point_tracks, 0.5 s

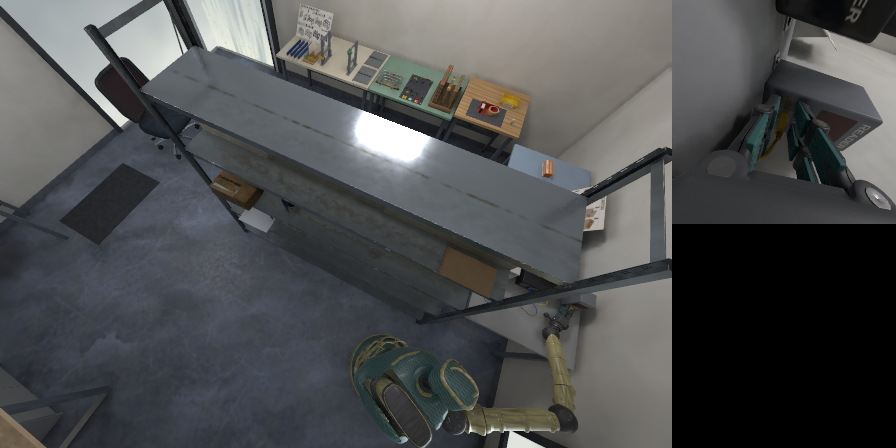R 1515 567 1677, 77 -52 36, 9 -48 -87, 22. Base. Camera 1776, 2 -42 -91
0: (557.7, 321.7, 1.634)
1: (563.3, 310.1, 1.696)
2: (568.9, 308.9, 1.659)
base: (0.000, 0.000, 0.000)

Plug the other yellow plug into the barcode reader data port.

0: (555.9, 323.7, 1.626)
1: (561.6, 312.0, 1.687)
2: (567.2, 310.9, 1.651)
